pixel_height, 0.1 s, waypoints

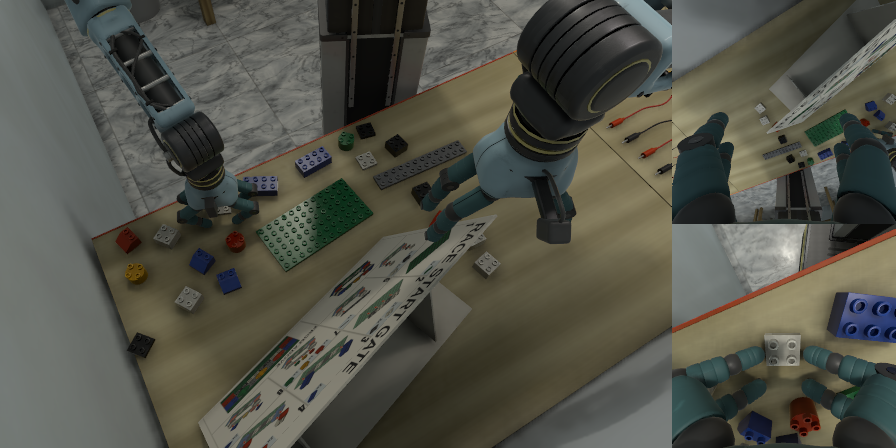R -201 795 448, 1 100 0, 99 -1 14, 33, tips 19 -24 109, 19 25 110, -19 25 110, -19 -25 110. L 170 461 264, 0 100 0, -100 0 -4, 112, tips 19 66 131, 19 -66 131, -19 -66 131, -19 66 131. Base. Camera 792, 0 88 48, 100 0 0

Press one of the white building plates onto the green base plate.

R223216000500501500487t500507500i500493499m500493499r500507499 L493213331500498500500 B500500500
